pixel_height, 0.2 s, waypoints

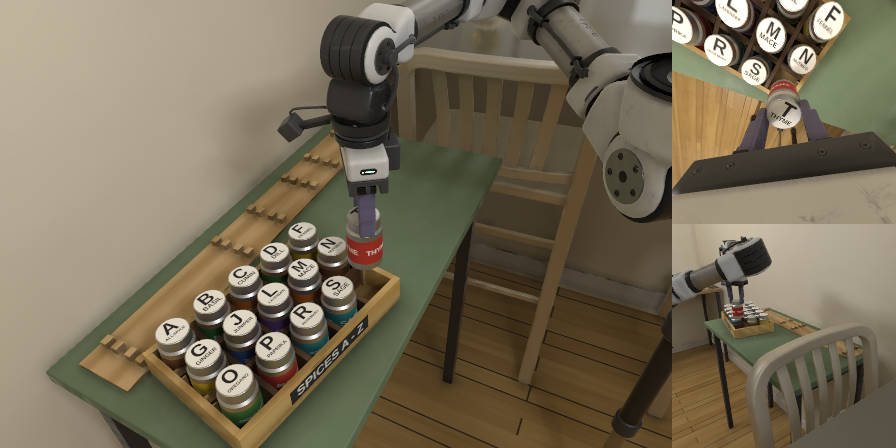R 10 412 533, 0 100 1, -10 -1 100, 43. Base. Camera 585, -4 62 78, 100 7 0

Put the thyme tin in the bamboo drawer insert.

R363216171500500500490 B500500500
